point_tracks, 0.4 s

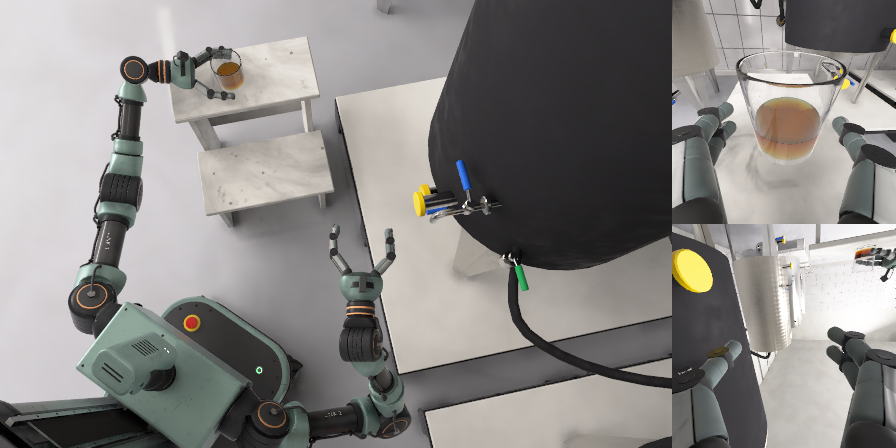R 57 22 1157, 3 -96 29, -100 -4 -2, 96, tips 0 -57 145, 12 55 147, -12 57 147. L -291 -402 1441, 96 -4 27, 11 96 -26, 110, tips 0 64 146, 12 -63 147, -12 -63 147. Camera 1802, 0 -28 -96
0: (360.2, 288.1, 1.122)
1: (388.0, 234.2, 1.158)
2: (334.5, 231.9, 1.156)
3: (0.000, -0.057, 0.145)
4: (0.012, 0.055, 0.147)
5: (-0.012, 0.057, 0.147)
10: (180.4, 71.6, 1.408)
11: (228.3, 95.1, 1.424)
12: (225.5, 52.2, 1.457)
13: (0.000, 0.064, 0.146)
14: (0.012, -0.063, 0.147)
15: (-0.012, -0.063, 0.147)

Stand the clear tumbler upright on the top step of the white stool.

0: (360.2, 288.2, 1.122)
1: (388.1, 234.2, 1.158)
2: (334.4, 232.0, 1.155)
3: (0.000, -0.058, 0.145)
4: (0.012, 0.055, 0.146)
5: (-0.012, 0.056, 0.147)
10: (163.8, 71.7, 1.399)
11: (212.1, 95.5, 1.416)
12: (209.6, 52.2, 1.449)
13: (0.000, 0.064, 0.145)
